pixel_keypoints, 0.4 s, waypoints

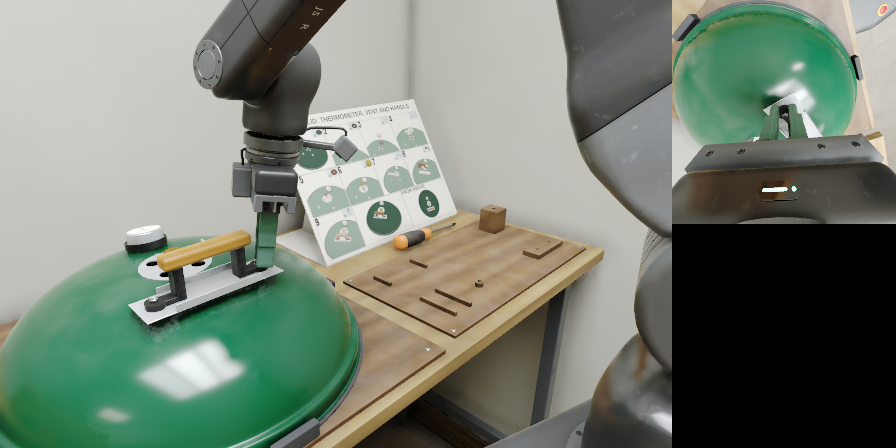R -91 38 619, -12 94 32, 24 34 -91, 14. Camera 410, -2 -93 -36

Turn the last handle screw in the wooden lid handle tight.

R428402528420539493432544527
